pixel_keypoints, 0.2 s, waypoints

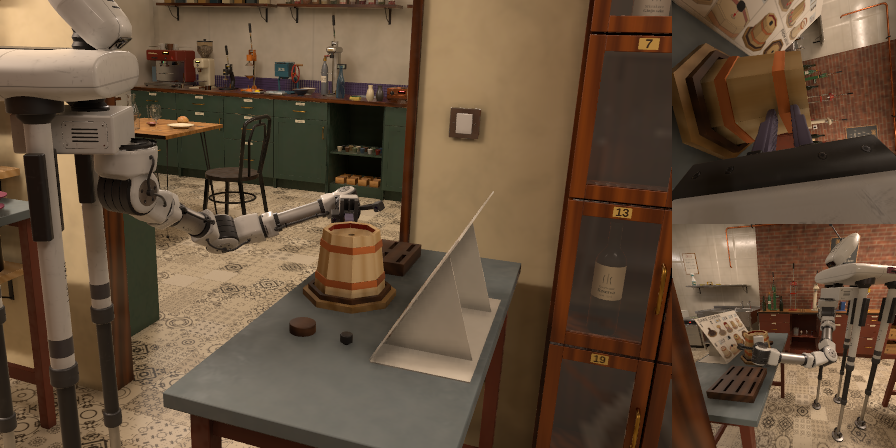R 34 20 1586, 1 39 -92, 3 -92 -39, 19. Base. Camera 587, 3 -96 -27

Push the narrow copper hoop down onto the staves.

R511484501512519501513502503 B500500500
